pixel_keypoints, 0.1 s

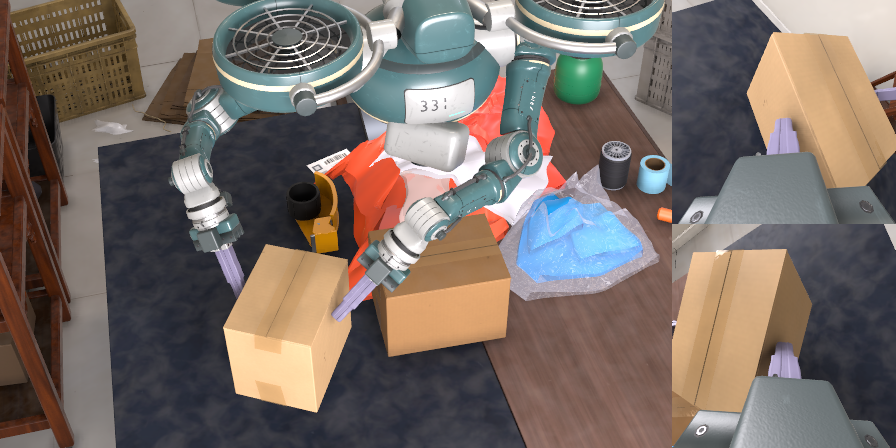R -167 120 1793, 35 90 26, -89 23 39, 0. L 7 153 1750, -62 70 34, -73 -68 7, 0. Camera 1539, -6 -73 -68

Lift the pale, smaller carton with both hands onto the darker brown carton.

R379496491410586491401590491 L545544491495610491503622492
